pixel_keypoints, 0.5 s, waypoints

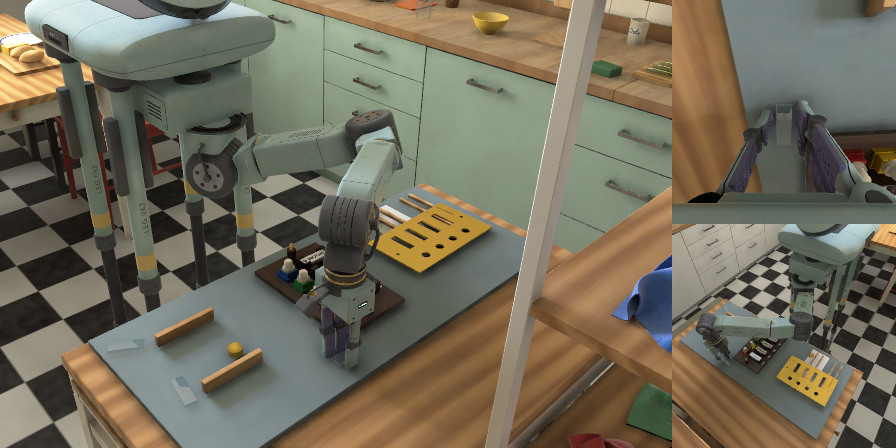R 11 204 1073, -2 85 53, -63 -42 66, 28. Base. Camera 770, 1 -85 -53

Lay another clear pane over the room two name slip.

R508599501511694507500680495 B500500500
